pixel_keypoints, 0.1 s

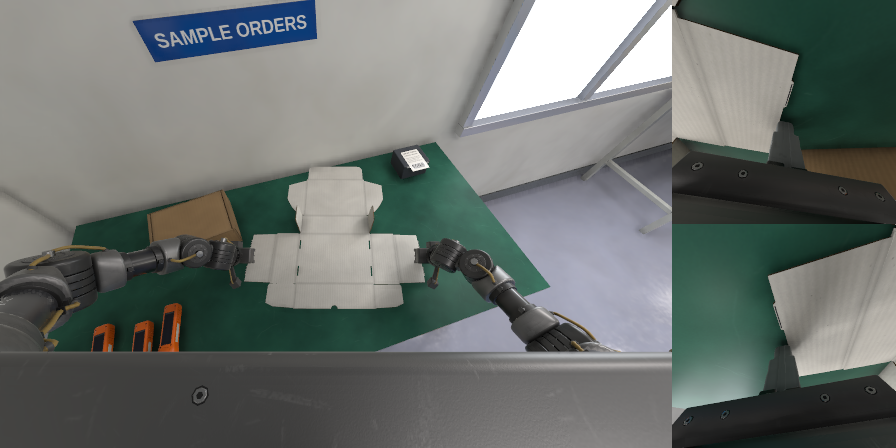R 308 113 907, 2 13 99, -100 0 2, 0. L -317 112 907, 0 13 99, -100 -1 0, 0. Base. Head 0 57. Camera 841, 0 -54 -84

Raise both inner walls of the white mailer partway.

R599543484588543487582543486 L396541485406543487414543487 B500500500 E500500
